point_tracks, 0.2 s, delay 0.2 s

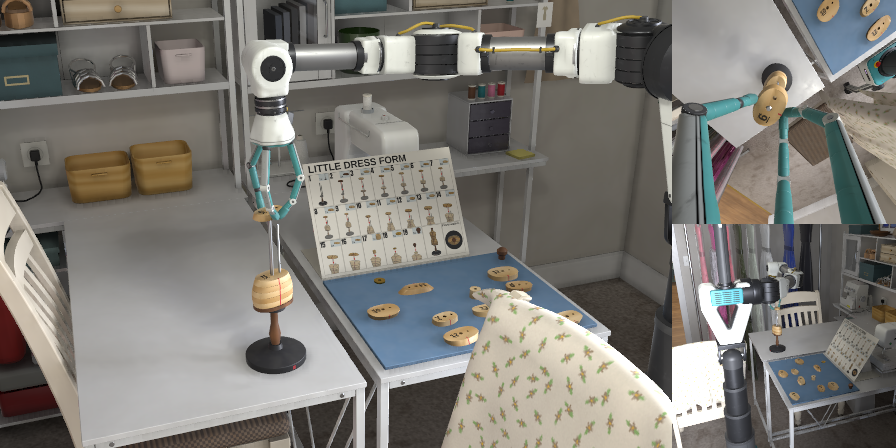R -115 -22 1581, 3 92 38, 67 27 -70, 27, tips 0 -51 199, 4 2 200, -5 2 200. Base. Camera 1698, -1 -92 -39
0: (272.6, 153.5, 1.535)
1: (268.9, 208.9, 1.597)
2: (283.8, 215.1, 1.564)
3: (0.000, -0.051, 0.199)
4: (0.004, 0.002, 0.200)
5: (-0.005, 0.002, 0.200)
base: (0.000, 0.000, 0.000)

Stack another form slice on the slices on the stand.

0: (272.9, 163.2, 1.542)
1: (269.1, 218.0, 1.605)
2: (284.2, 224.5, 1.571)
3: (0.000, -0.045, 0.199)
4: (-0.008, -0.004, 0.195)
5: (0.007, -0.004, 0.195)
